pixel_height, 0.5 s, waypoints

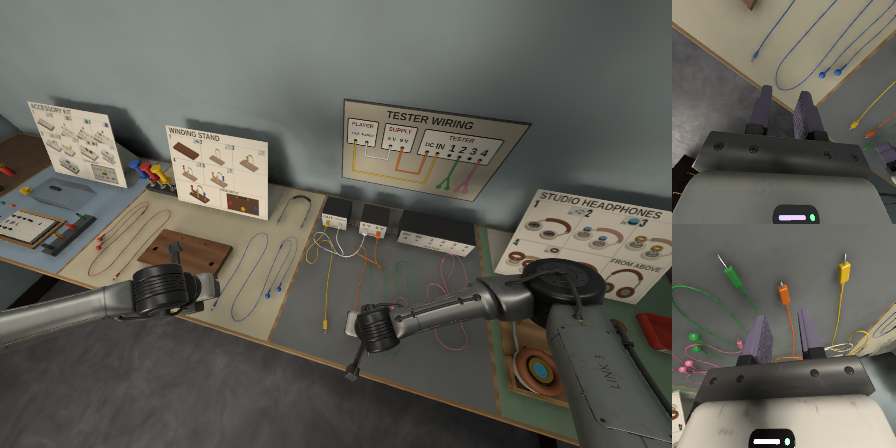R 64 666 131, -13 97 22, -97 -17 19, 34. L -322 556 190, -7 95 30, 97 -1 26, 30. Base. Head 0 54. Camera 735, 0 81 58, 100 0 0

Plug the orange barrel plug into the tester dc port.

R353323015475500486490 L207290179 B500500500
